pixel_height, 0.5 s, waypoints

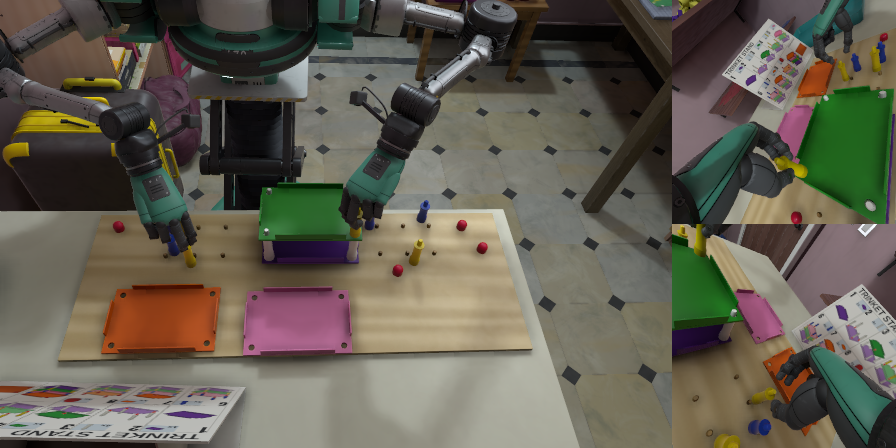R -249 752 538, 0 100 -1, 53 -1 -85, 28, tips 15 25 124, 24 69 126, 6 69 125, -10 40 66, -21 39 59. L 77 707 558, -1 100 -7, 63 6 78, 7, tips 15 -37 124, 24 -60 125, 5 -58 124, -10 -43 56, -22 -42 51. Camera 862, 4 80 60, 100 -5 0

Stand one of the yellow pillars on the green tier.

R180233110500500500501t500500500i500500500m500500500r500500499l500500500 L357220136501500499493t503475489i498513495m500511495r500500500l500500500
